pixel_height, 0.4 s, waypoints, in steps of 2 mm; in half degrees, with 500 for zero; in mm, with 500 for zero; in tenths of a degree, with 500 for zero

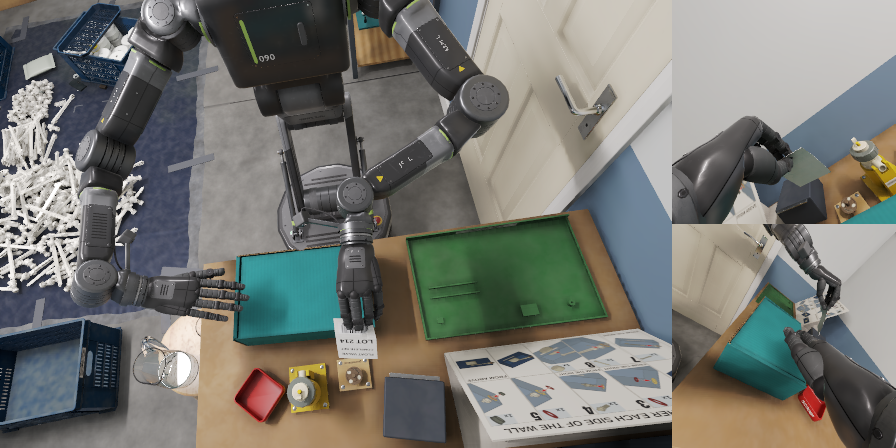R -373 797 207, 22 97 0, 97 -22 -3, 30, tips 55 104 74, 27 143 97, 5 153 102, -18 145 98, -40 120 88. L -51 704 133, 0 74 -67, -1 67 74, 0, tips 15 -42 123, 21 -53 125, 4 -55 124, -12 -49 121, -28 -51 109. Base. Camera 1776, -10 90 42, 99 11 0

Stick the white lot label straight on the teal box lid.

R208296490500500500499i500500500m500500500r500500500l499502497 L289282530500493500500t501493498i499506498m500502499r499500500l500500500 B500500500
